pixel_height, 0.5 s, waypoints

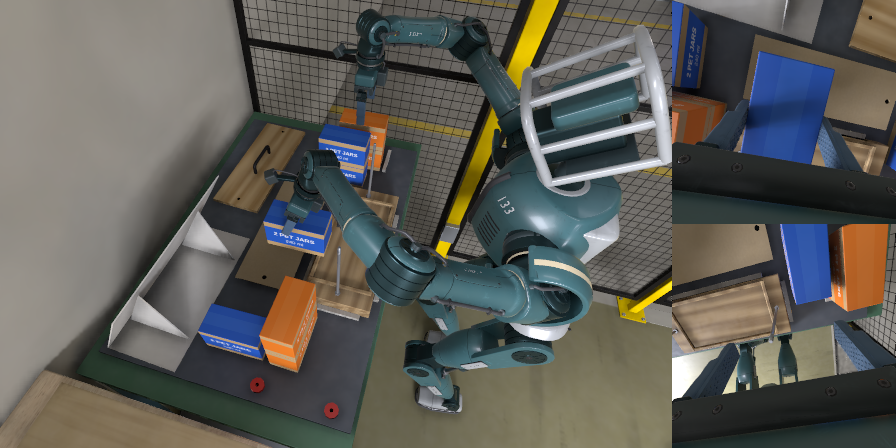R 89 622 873, 0 100 0, 28 0 96, 110. L -95 737 584, -34 94 9, 27 0 96, 74. Base. Camera 985, 1 79 61, 100 -1 0

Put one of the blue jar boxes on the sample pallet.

R365106363 L331229230500501499498 B500500500
